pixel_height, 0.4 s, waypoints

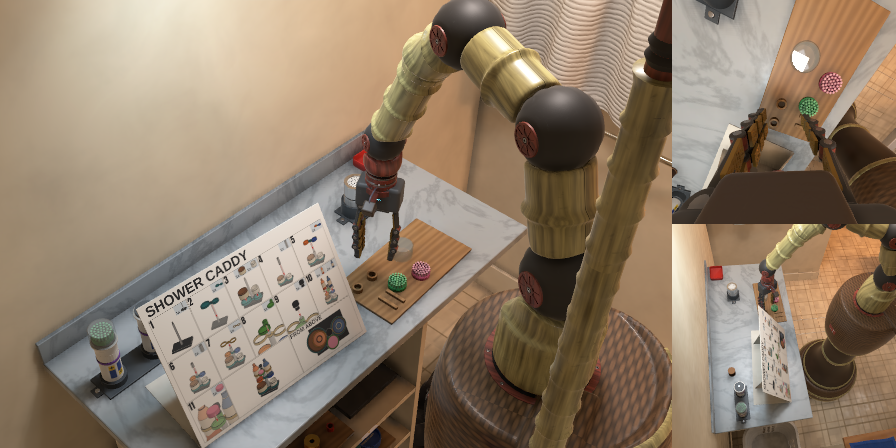R 92 1265 1297, -3 100 -6, 96 1 -28, 56. Base. Camera 1370, 0 68 74, 100 -1 0

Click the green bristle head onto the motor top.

R397262076505500497500 B500500500
